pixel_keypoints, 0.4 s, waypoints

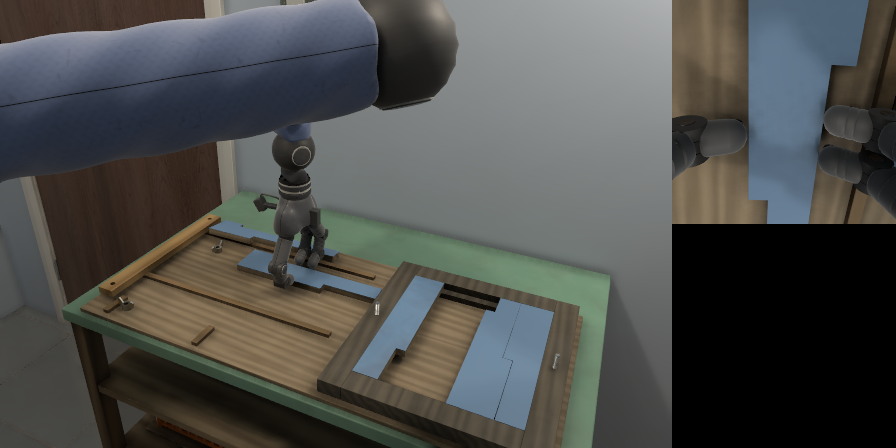R -77 98 1137, -1 87 49, 43 -44 79, 49, tips 0 -37 161, 15 35 161, -15 35 161. Base. Camera 648, 1 -88 -47

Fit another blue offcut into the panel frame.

R459493500455581508467563493t500509497i500493497m500493497 B500500500
